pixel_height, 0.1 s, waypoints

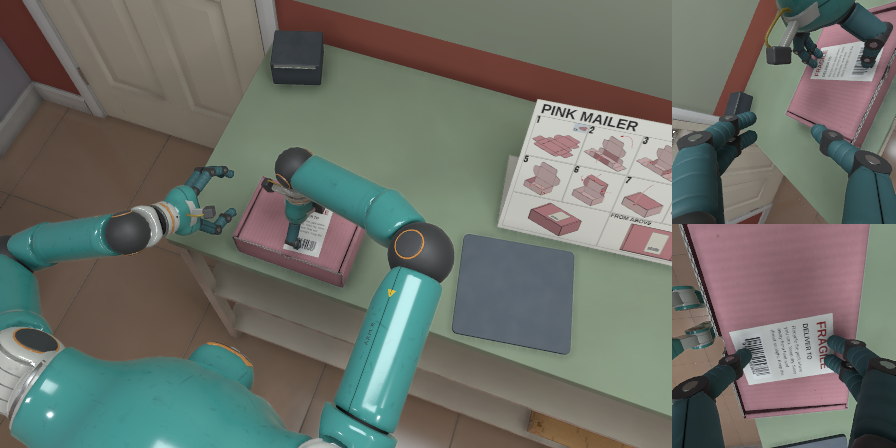R -86 1141 559, 1 100 3, 41 -3 91, 81, tips 0 -45 145, 12 55 146, -12 53 146. L -235 1044 580, 54 57 62, 10 68 -72, 60, tips 0 39 146, 12 -38 147, -12 -38 147. Base. Camera 1232, -2 90 44, 100 2 0

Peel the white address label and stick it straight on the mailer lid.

R307224101496500501483t500508500i500494501m500491501 L225193189499500500501t500499500i500500500m500500500 B500500500
